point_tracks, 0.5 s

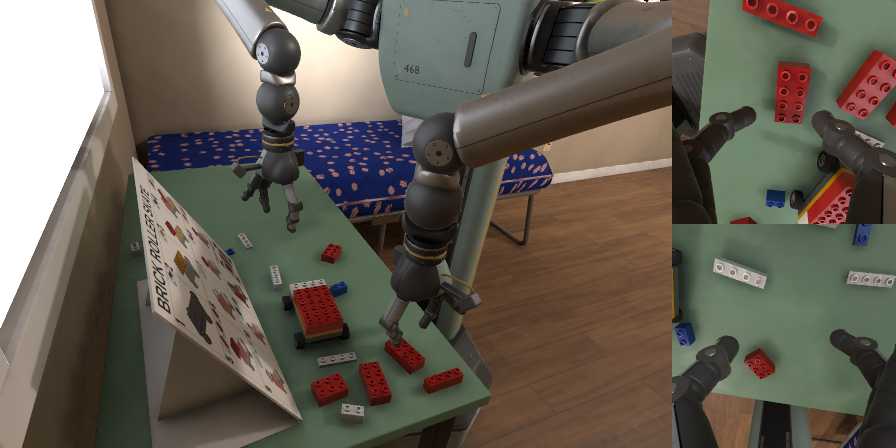R -119 -19 825, -7 86 50, -64 -42 64, 75, tips 0 -47 145, 23 98 134, 0 46 146, -23 102 129. L 122 169 645, -3 86 51, -81 28 -52, 45, tips 0 32 145, 23 -98 133, 0 -31 146, -23 -98 133. Base. Camera 530, 5 -86 -50
0: (277.3, 159.4, 0.764)
1: (290.7, 223.5, 0.794)
2: (265.3, 204.8, 0.855)
3: (0.000, -0.047, 0.145)
4: (0.023, 0.098, 0.134)
5: (0.000, 0.046, 0.146)
6: (-0.023, 0.102, 0.129)
10: (420.6, 268.1, 0.583)
11: (395.5, 335.7, 0.628)
12: (424.1, 318.9, 0.662)
13: (0.000, 0.032, 0.145)
14: (0.023, -0.098, 0.133)
15: (0.000, -0.031, 0.146)
16: (-0.023, -0.098, 0.133)
base: (0.000, 0.000, 0.000)

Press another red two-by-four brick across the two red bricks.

0: (267.7, 147.3, 0.802)
1: (273.4, 210.5, 0.824)
2: (264.6, 190.8, 0.901)
3: (0.000, -0.048, 0.145)
4: (0.023, 0.102, 0.129)
10: (420.2, 268.1, 0.583)
11: (395.2, 335.6, 0.628)
12: (423.7, 318.9, 0.662)
14: (0.023, -0.100, 0.132)
15: (0.000, -0.031, 0.147)
16: (-0.023, -0.103, 0.129)
